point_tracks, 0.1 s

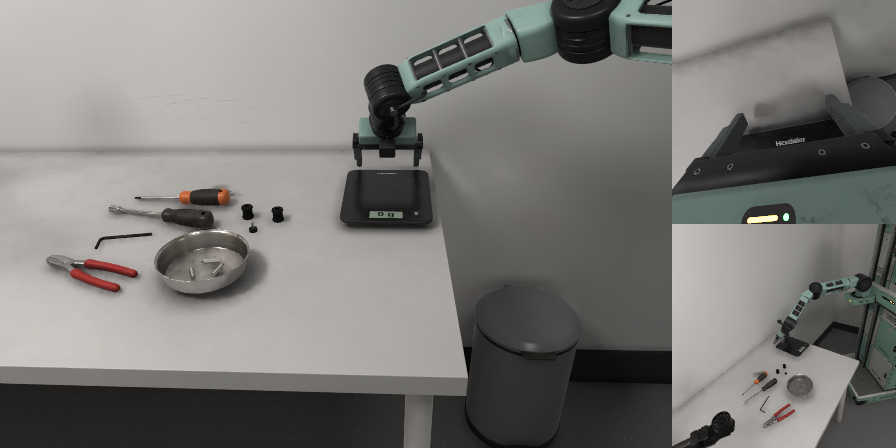R 111 -137 1213, 9 44 89, 99 1 -10, 110. Camera 532, -4 -86 -51
0: (386.5, 125.7, 1.106)
1: (356.4, 159.1, 1.219)
2: (417.4, 159.0, 1.207)

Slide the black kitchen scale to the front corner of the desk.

0: (386.4, 132.8, 1.108)
1: (356.3, 165.4, 1.222)
2: (417.2, 165.4, 1.209)
